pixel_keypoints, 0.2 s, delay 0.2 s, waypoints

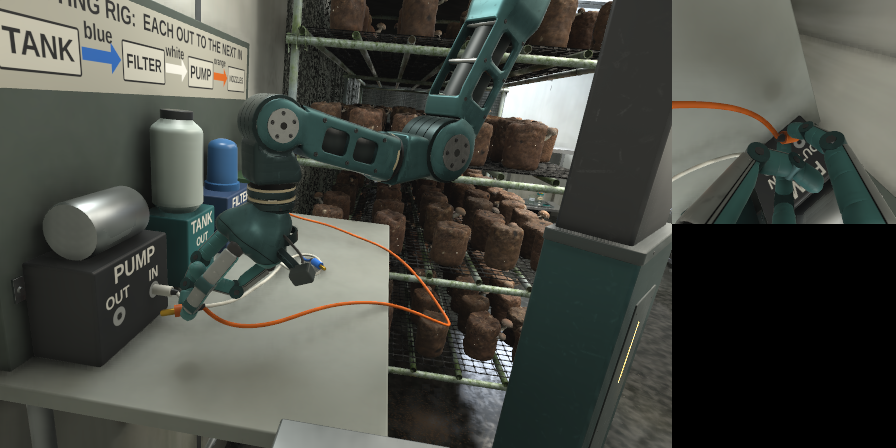R -173 101 512, -63 77 0, -68 -56 -47, 22, tips 0 30 106, 12 7 154, -13 8 155. Base. Camera 333, 9 -95 -28

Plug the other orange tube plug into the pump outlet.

R412513470354620490337600513t500499500i480489488m522487487 B500500500
